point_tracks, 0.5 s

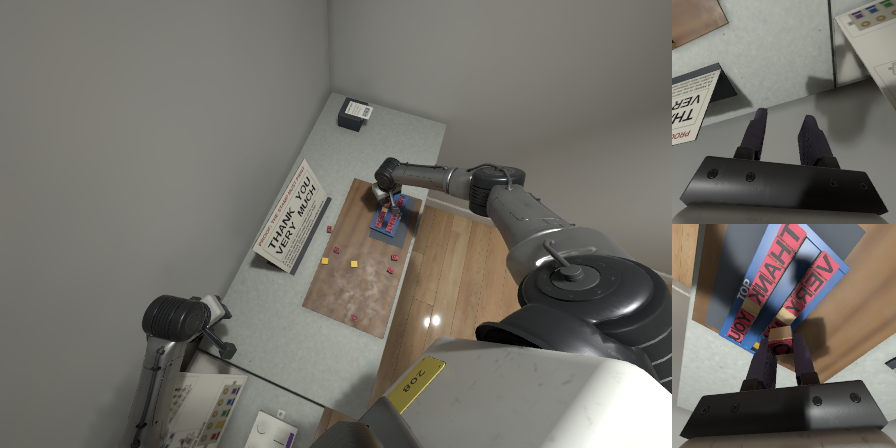R 192 -98 974, 11 41 91, -93 37 -5, 23. L -299 237 625, 0 36 93, -77 60 -23, 40. Base. Head -40 69. Camera 966, 0 -36 -93
0: (386.6, 180.6, 0.865)
1: (389.2, 195.9, 0.975)
2: (379.2, 199.9, 0.973)
10: (189.3, 317.0, 0.513)
11: (204.6, 326.0, 0.618)
12: (225.8, 309.5, 0.632)
base: (0.000, 0.000, 0.000)
head: (-0.694, 1.199)

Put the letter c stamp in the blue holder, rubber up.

0: (392.9, 172.3, 0.902)
1: (393.5, 190.8, 1.007)
2: (388.7, 189.4, 1.013)
10: (189.3, 316.9, 0.513)
11: (204.6, 325.9, 0.618)
12: (225.8, 309.4, 0.632)
